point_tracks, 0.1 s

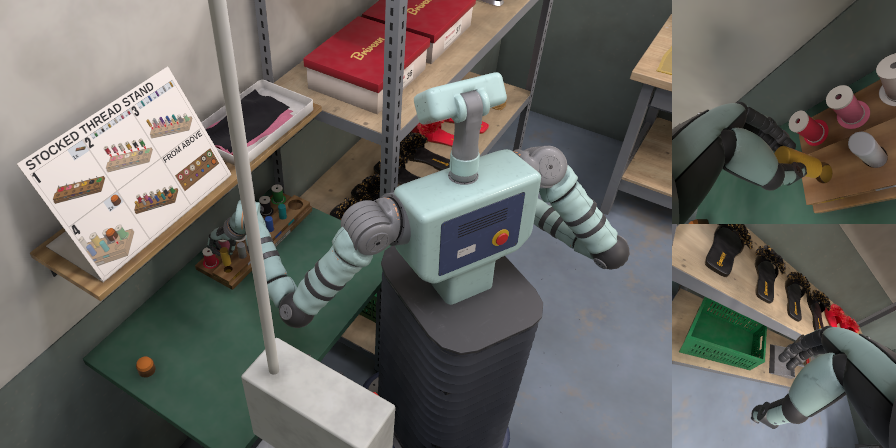R 486 9 2147, 2 71 71, -44 -63 64, 55, tips 13 5 105, 18 73 105, 3 73 106. L -318 78 1962, 3 70 71, 97 15 -20, 17, tips 14 -24 104, 17 -53 105, 3 -55 105. Base. Camera 1544, -2 -71 -71
0: (495.8, 197.8, 2.062)
1: (497.5, 233.5, 2.123)
2: (483.3, 218.4, 2.171)
3: (0.013, 0.005, 0.105)
4: (0.018, 0.073, 0.105)
5: (0.003, 0.073, 0.106)
10: (217.4, 220.6, 1.877)
11: (229.9, 251.2, 1.958)
12: (217.9, 249.2, 1.966)
13: (0.014, -0.024, 0.104)
14: (0.017, -0.053, 0.105)
15: (0.003, -0.055, 0.105)
base: (0.000, 0.000, 0.000)

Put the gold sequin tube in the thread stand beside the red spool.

0: (495.8, 197.8, 2.062)
1: (497.5, 233.6, 2.123)
2: (483.3, 218.3, 2.171)
4: (0.018, 0.074, 0.105)
5: (0.003, 0.074, 0.106)
10: (218.0, 223.0, 1.882)
11: (228.0, 253.1, 1.965)
12: (220.8, 251.8, 1.970)
13: (0.014, -0.035, 0.101)
14: (0.017, -0.047, 0.103)
15: (0.004, -0.050, 0.104)
